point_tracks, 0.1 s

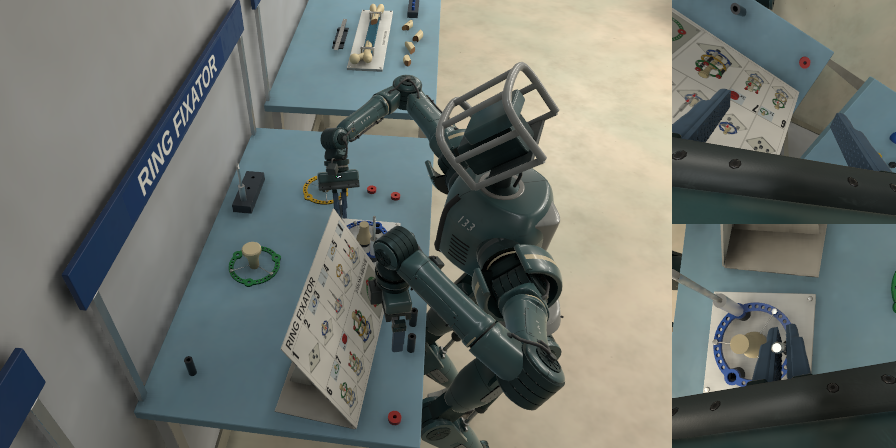R 15 -27 1643, 9 98 15, -99 10 -7, 7. L 109 191 1166, 3 72 69, 13 69 -72, 110. Base. Camera 1245, -3 -72 -69
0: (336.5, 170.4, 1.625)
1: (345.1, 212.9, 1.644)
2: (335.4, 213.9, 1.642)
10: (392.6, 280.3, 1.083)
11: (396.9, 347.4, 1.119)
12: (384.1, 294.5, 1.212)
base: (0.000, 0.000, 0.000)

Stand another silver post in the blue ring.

0: (336.5, 171.2, 1.626)
1: (344.0, 213.7, 1.646)
2: (336.8, 214.4, 1.645)
10: (392.4, 280.2, 1.083)
11: (396.7, 347.3, 1.119)
12: (383.9, 294.4, 1.212)
